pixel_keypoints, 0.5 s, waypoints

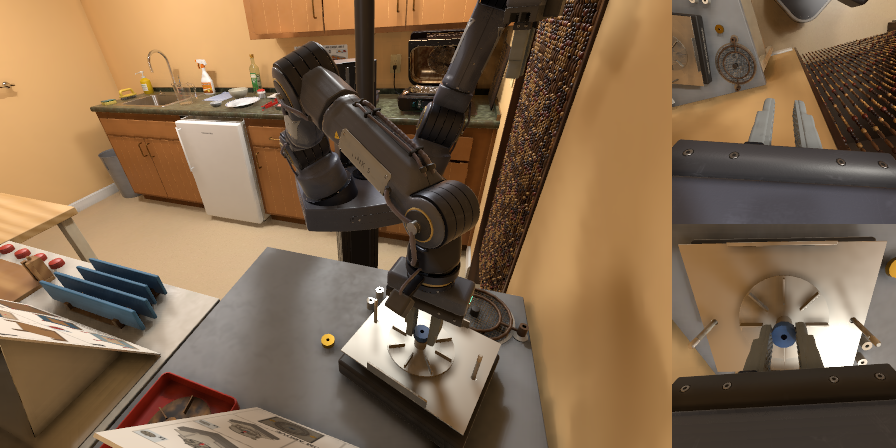R 138 173 492, 6 83 56, -82 -28 50, 24. L 322 -276 548, 7 83 55, 63 -47 62, 20. Base. Camera 539, -6 -83 -56

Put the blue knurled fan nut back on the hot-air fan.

R593577502585666507585651495 L697147499680267501673272501 B500500500
